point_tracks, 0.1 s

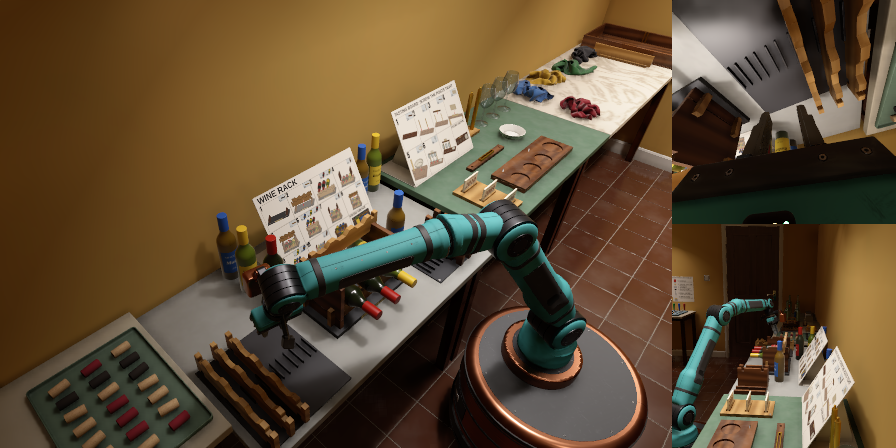R -153 252 1150, -20 54 82, -84 34 -43, 36. Base. Camera 1085, 1 -77 -64
0: (276.6, 307.5, 1.051)
1: (282.0, 321.8, 1.162)
2: (261.4, 331.8, 1.138)
base: (0.000, 0.000, 0.000)

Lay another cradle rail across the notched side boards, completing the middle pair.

0: (270.7, 338.1, 1.057)
1: (272.0, 350.0, 1.166)
2: (253.9, 363.7, 1.135)
